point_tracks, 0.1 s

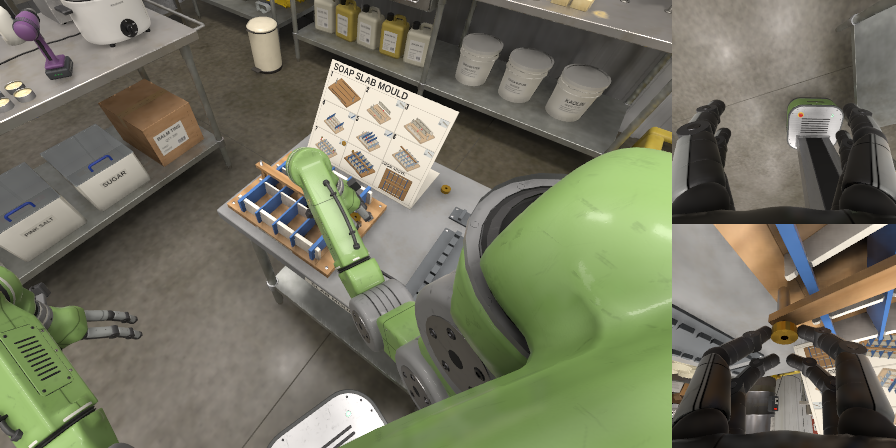R 62 -26 831, 46 33 82, -38 -76 53, 26, tips 18 -20 146, 18 22 147, -18 10 144, -18 -13 145. L -468 239 615, 0 57 82, 84 -45 31, 126, tips 18 74 147, 18 -74 147, -18 -74 147, -18 74 147. Base. Head -33 55. Camera 770, 0 -57 -82
0: (337.8, 194.4, 0.732)
1: (362.6, 219.8, 0.818)
2: (355.2, 206.7, 0.843)
3: (0.018, -0.020, 0.146)
4: (0.018, 0.022, 0.147)
5: (-0.018, 0.010, 0.144)
6: (-0.018, -0.013, 0.145)
10: (46.2, 328.4, 0.516)
11: (131.7, 326.1, 0.638)
12: (50.2, 369.4, 0.592)
13: (0.018, 0.074, 0.147)
14: (0.018, -0.074, 0.147)
15: (-0.018, -0.074, 0.147)
16: (-0.018, 0.074, 0.147)
base: (0.000, 0.000, 0.000)
head: (-0.579, 0.964)

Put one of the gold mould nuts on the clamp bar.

0: (338.1, 194.4, 0.731)
1: (362.9, 219.6, 0.819)
2: (354.4, 205.9, 0.844)
4: (0.018, 0.025, 0.147)
5: (-0.018, 0.014, 0.144)
6: (-0.018, -0.017, 0.145)
10: (46.2, 328.3, 0.517)
11: (131.6, 326.1, 0.638)
12: (50.1, 369.4, 0.592)
